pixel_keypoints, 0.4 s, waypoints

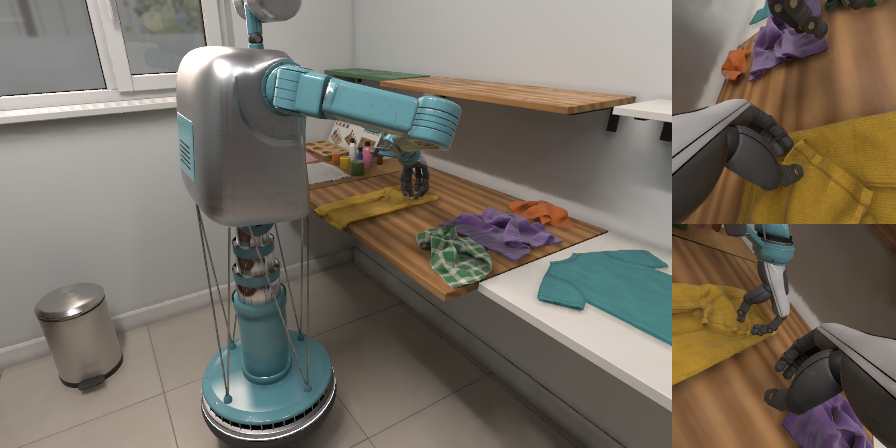R 243 -104 1298, 8 88 48, 64 -41 65, 26, tips 15 26 124, 21 67 125, 4 68 125. L 261 -105 1464, -9 88 46, -90 -27 34, 24, tips 15 -27 124, 21 -67 125, 4 -66 125. Base. Camera 1328, -2 -91 -41

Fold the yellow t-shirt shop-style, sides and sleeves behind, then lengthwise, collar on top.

R579393493574452496581446491t500500500i500500500m500501500 L581399493573447490583450492t500500500i500500500m500500500 B500500500
